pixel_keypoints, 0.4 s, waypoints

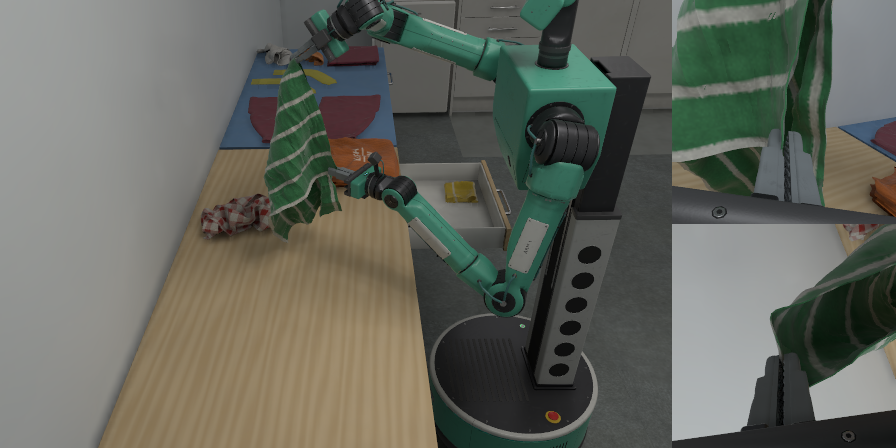R -96 -411 1461, -78 40 49, 55 80 22, 2. L -6 -145 1616, -81 -32 49, 59 -47 66, 2. Base. Camera 1896, -3 -82 -57

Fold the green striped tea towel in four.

R498210500459247501462255499 L533438500498418498495421502 B500500500
